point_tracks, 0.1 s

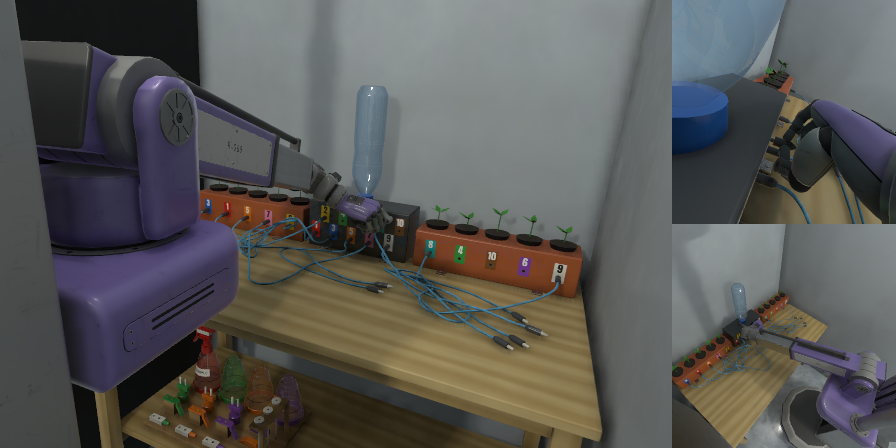R 111 24 1176, 38 81 45, 84 -10 -53, 0, tips 16 38 104, 19 57 102, 7 32 69, -8 29 64, -17 31 56. Base. Camera 444, 5 -95 -30
0: (360.9, 194.0, 1.122)
1: (373.8, 232.6, 1.181)
2: (380.6, 231.8, 1.171)
3: (0.016, 0.038, 0.104)
4: (0.019, 0.057, 0.102)
5: (0.007, 0.032, 0.069)
6: (-0.008, 0.029, 0.064)
7: (-0.017, 0.031, 0.056)
base: (0.000, 0.000, 0.000)

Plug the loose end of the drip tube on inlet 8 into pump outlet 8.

0: (362.0, 192.9, 1.133)
1: (374.6, 231.2, 1.192)
2: (381.4, 230.5, 1.182)
3: (0.022, 0.063, 0.084)
4: (0.024, 0.037, 0.085)
5: (0.007, 0.032, 0.070)
6: (-0.008, 0.029, 0.063)
7: (-0.016, 0.031, 0.057)
